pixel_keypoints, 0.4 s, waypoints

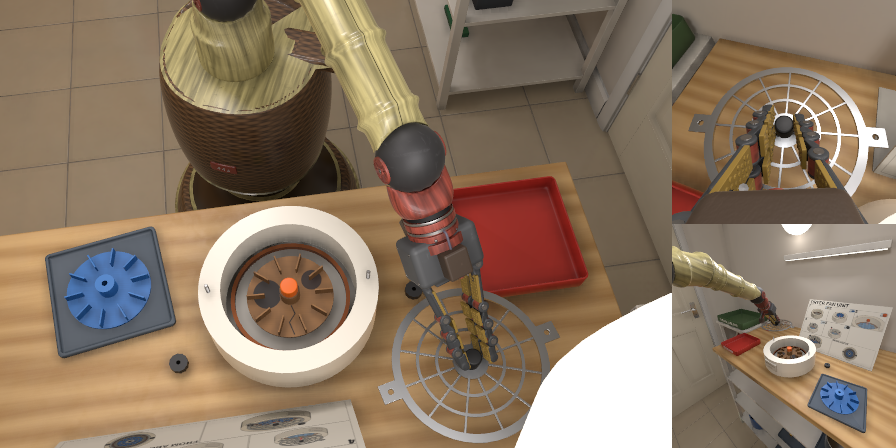R 178 165 914, 33 88 35, -88 42 -22, 22. Camera 1025, 0 -47 -88

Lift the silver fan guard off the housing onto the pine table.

R612603557646703552627719555
